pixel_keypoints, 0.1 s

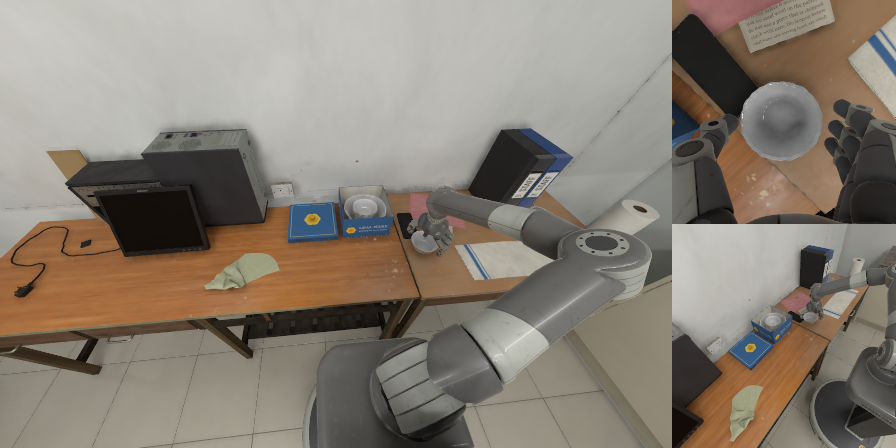R 400 65 985, 16 51 84, 76 48 -43, 125, tips 0 -75 176, 30 74 179, 0 73 178, -30 74 179. Base. Head -5 48. Camera 1602, 0 -67 -74

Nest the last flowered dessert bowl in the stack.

R594503508575512504602535511t500505500i500489500m500488500r500490500 B500500500
